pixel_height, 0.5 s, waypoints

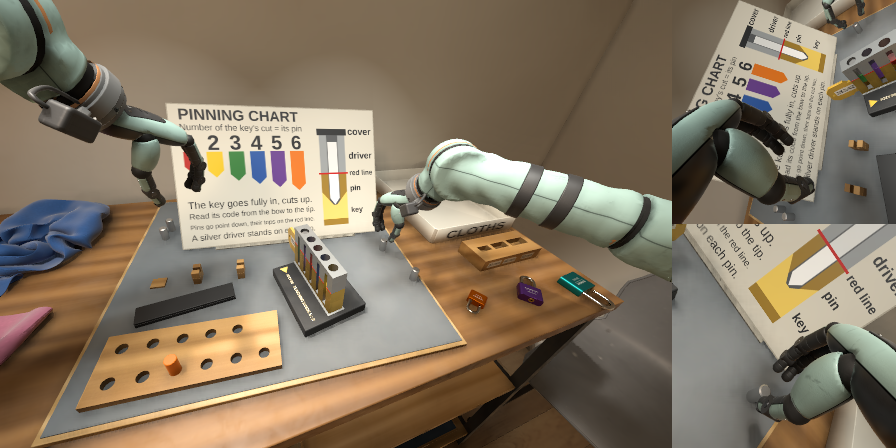R 131 313 437, 0 100 0, -48 0 88, 27, tips 13 20 105, 18 60 105, 4 60 106. L -197 177 310, -6 100 5, -47 2 -88, 36, tips 13 -15 105, 18 -64 105, 3 -64 106. Base. Head -16 17. Camera 374, 5 57 82, 100 -9 0

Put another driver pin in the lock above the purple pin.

R383240034500499500500t500500500i500500500m500500500 L175189196t500500500i500500500m500501500 B500500500
